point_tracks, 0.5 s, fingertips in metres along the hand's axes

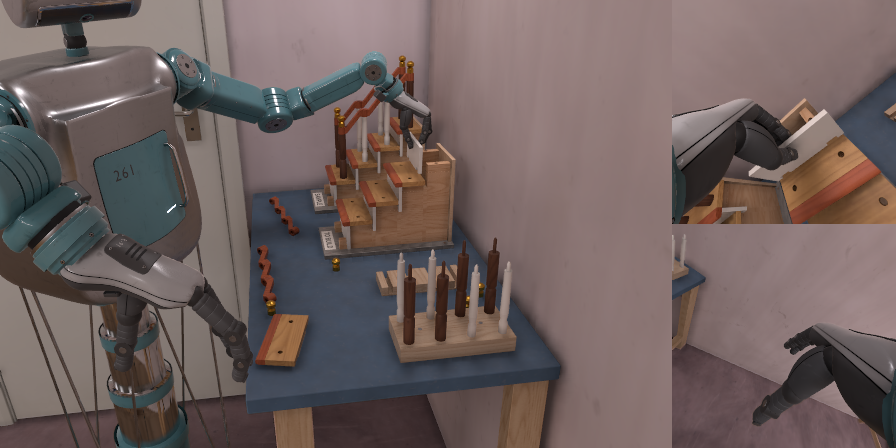R -145 128 545, 10 90 42, 99 -3 -16, 96, tips 15 -12 123, 21 106 124, 4 106 125. L 206 -210 1506, 4 91 42, -99 8 -9, 3, tips 16 -37 124, 22 -54 126, 5 -56 125. Base. Camera 1597, -4 -91 -42
0: (151.0, 246.4, 0.495)
1: (123.2, 359.0, 0.555)
2: (239.6, 359.8, 0.536)
3 thumb: (0.015, -0.012, 0.123)
4 index: (0.021, 0.106, 0.124)
5 middle: (0.004, 0.106, 0.125)
10: (415.2, 96.1, 1.456)
11: (409.8, 142.6, 1.505)
12: (418.6, 142.0, 1.507)
13 thumb: (0.016, -0.037, 0.124)
14 index: (0.022, -0.054, 0.126)
15 middle: (0.005, -0.056, 0.125)
base: (0.000, 0.000, 0.000)

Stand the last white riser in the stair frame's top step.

0: (150.8, 246.5, 0.495)
1: (123.0, 359.1, 0.554)
2: (239.5, 359.9, 0.536)
10: (418.2, 100.0, 1.464)
11: (413.6, 146.0, 1.514)
12: (421.1, 145.4, 1.516)
13 thumb: (0.019, -0.053, 0.118)
14 index: (0.020, -0.042, 0.121)
15 middle: (0.005, -0.050, 0.122)
